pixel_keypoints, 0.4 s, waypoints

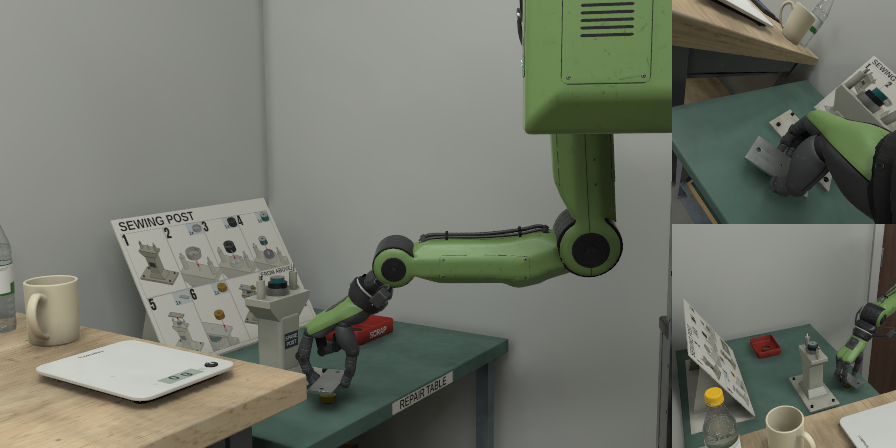R -12 245 1401, 1 98 20, -95 -5 29, 36, tips 15 20 124, 24 71 126, 6 71 125, -10 41 58. Base. Camera 1265, -2 -99 -14

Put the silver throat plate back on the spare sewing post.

R485544497498655498474652496t501510498i499494499m500495499r500501498 B500500500
